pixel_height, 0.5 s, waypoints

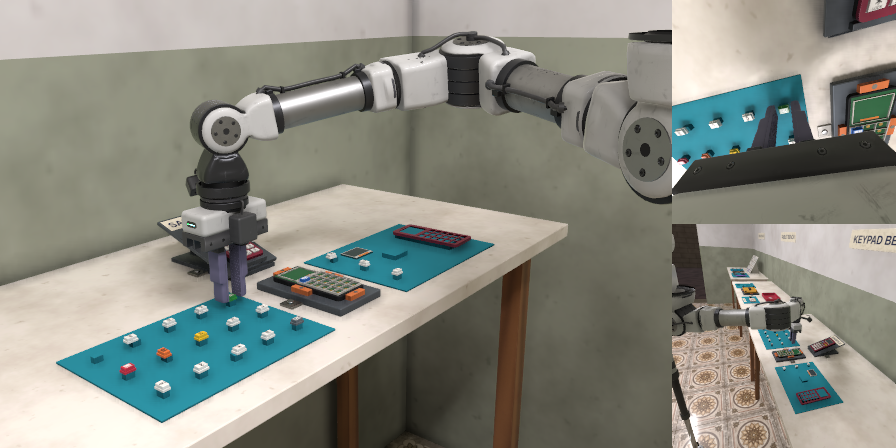R -150 360 895, 0 100 0, 65 0 76, 20. Base. Camera 386, 0 29 96, 100 1 0

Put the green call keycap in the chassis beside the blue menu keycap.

R229285031500500500490
